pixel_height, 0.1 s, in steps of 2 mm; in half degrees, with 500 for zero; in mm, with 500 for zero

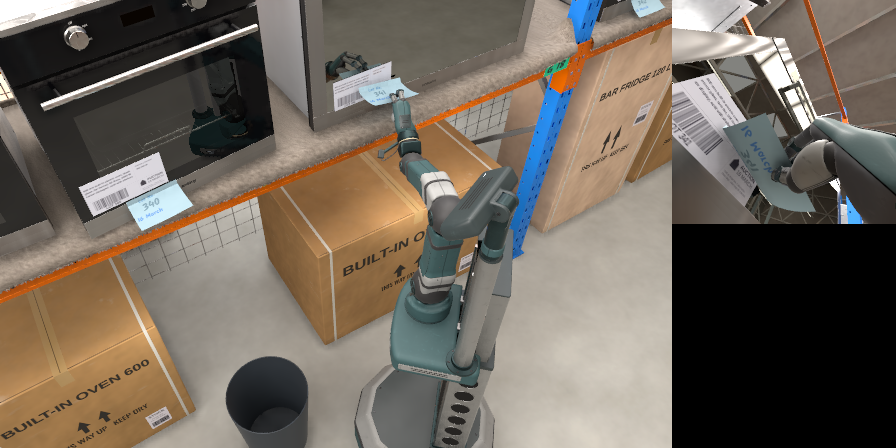R 151 1004 1477, -15 8 99, -1 -100 8, 0, tips 14 41 124, 21 52 125, 2 52 125. Camera 2401, -2 73 68, 100 3 0

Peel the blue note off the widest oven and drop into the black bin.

R395096703499501499500t505530485i498481490m503488494
